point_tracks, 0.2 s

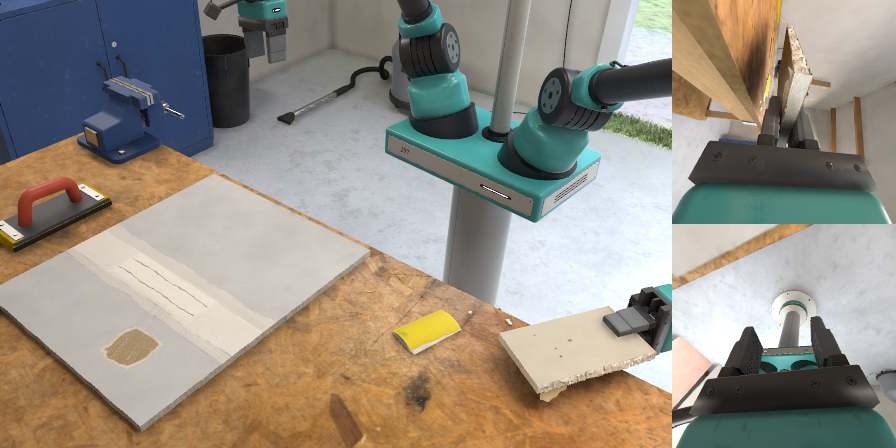R -138 -338 1308, 5 89 46, -65 -32 69, 61. L 413 158 977, -96 18 -23, -1 -82 -57, 14. Camera 736, 0 -82 -58
0: (258.7, -11.5, 1.253)
1: (277.2, 55.0, 1.280)
2: (253.5, 49.3, 1.336)
10: (682.4, 312.9, 1.005)
11: (617.2, 321.3, 0.967)
12: (611.9, 337.9, 0.987)

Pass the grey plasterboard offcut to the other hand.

0: (252.9, -0.9, 1.256)
1: (269.2, 64.1, 1.274)
2: (252.7, 62.7, 1.322)
10: (659.3, 298.5, 0.993)
11: (591.5, 305.8, 0.958)
12: (587.0, 321.1, 0.975)
